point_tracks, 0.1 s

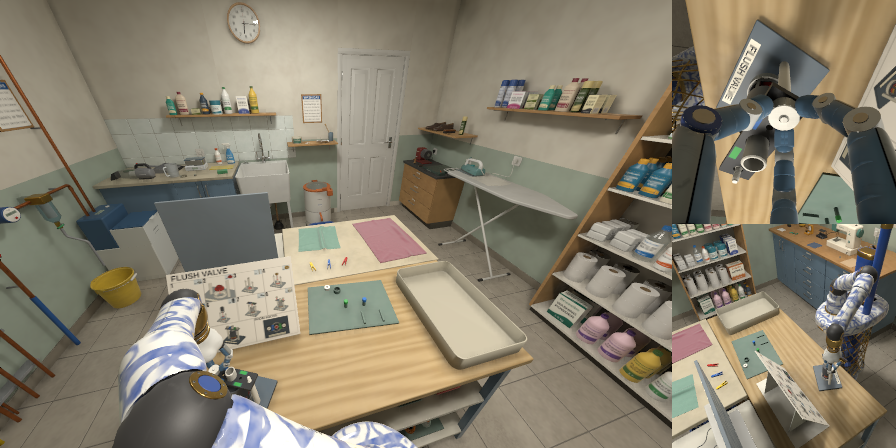R -333 395 610, 0 87 50, 15 -50 85, 22, tips 0 -19 147, 16 10 147, -16 9 147. Base. Camera 1624, 0 -86 -51
0: (199.4, 341.7, 0.550)
1: (207.9, 376.4, 0.593)
2: (217.3, 360.4, 0.628)
3: (0.000, -0.019, 0.147)
4: (0.016, 0.010, 0.147)
5: (-0.016, 0.009, 0.147)
base: (0.000, 0.000, 0.000)

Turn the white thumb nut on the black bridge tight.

0: (199.0, 341.3, 0.549)
1: (211.0, 376.2, 0.591)
2: (214.0, 359.9, 0.628)
3: (0.000, -0.021, 0.146)
4: (0.017, 0.010, 0.146)
5: (-0.017, 0.010, 0.146)
